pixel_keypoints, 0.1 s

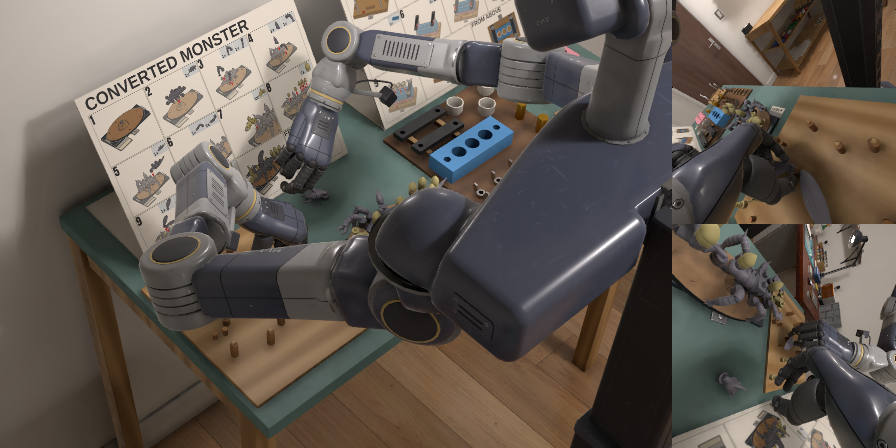R -74 -73 1807, -55 57 61, 6 76 -65, 12, tips 15 33 124, 24 61 125, 6 60 125, -10 40 66, -21 40 59. L -84 68 1718, -4 68 73, -99 8 -13, 10, tips 15 -29 124, 15 -64 126, 6 -43 75, -10 -40 66, -21 -39 59. Base. Camera 1345, 1 -68 -73

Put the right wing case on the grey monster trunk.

R494364500454423499454441501t500500500i500500500m500500500r500500500l500500500 L446490503435570503457566503i500499500m500500500r499500500l499500500
